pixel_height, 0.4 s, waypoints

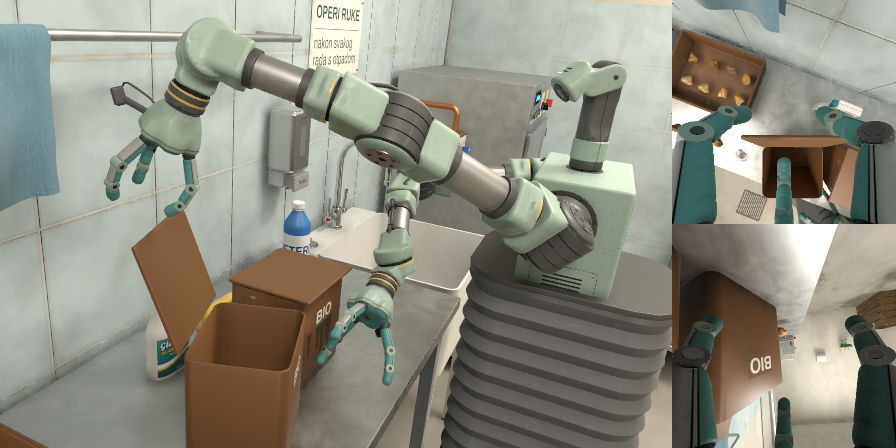R 69 583 897, -38 53 -76, 58 -50 -64, 142, tips 0 -82 147, 71 41 147, -71 41 147. L -275 268 824, -43 90 3, -38 -21 90, 82, tips 0 49 147, 42 -24 147, -42 -24 147. Camera 722, 3 34 94, 100 -8 0

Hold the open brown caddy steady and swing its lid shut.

R348355141500500500500 L144190455500500500501t500501500i500500500m500500500
